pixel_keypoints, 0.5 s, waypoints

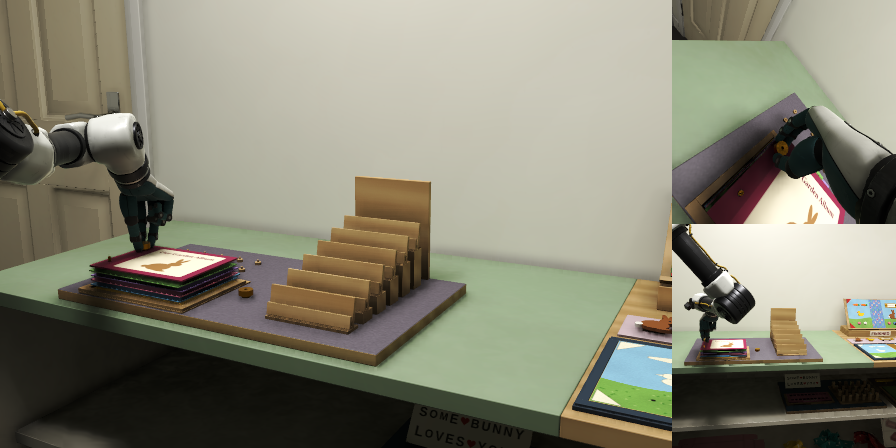R -342 32 1307, 1 97 23, 14 -23 96, 16, tips 15 31 124, 23 62 125, 6 64 125, -10 41 57, -21 41 52. Base. Camera 400, -1 -97 -23

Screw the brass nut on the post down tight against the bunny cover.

R301425501301526511313524490t500506498i500496499m499493497r500502499l500501499 B500500500
